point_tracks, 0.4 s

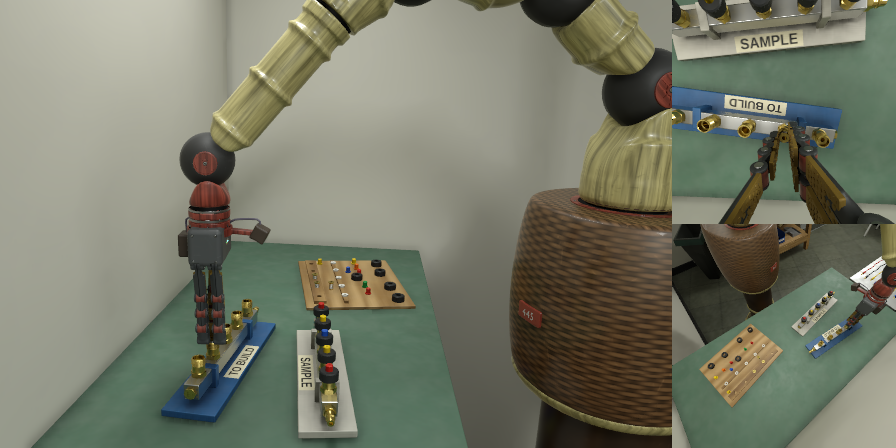R -201 172 920, -2 97 24, 2 24 -97, 13. Base. Camera 1333, 3 -97 -24
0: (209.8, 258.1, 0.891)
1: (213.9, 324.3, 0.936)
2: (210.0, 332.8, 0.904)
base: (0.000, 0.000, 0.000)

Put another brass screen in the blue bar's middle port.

0: (210.0, 258.1, 0.891)
1: (214.6, 323.0, 0.941)
2: (209.5, 334.1, 0.899)
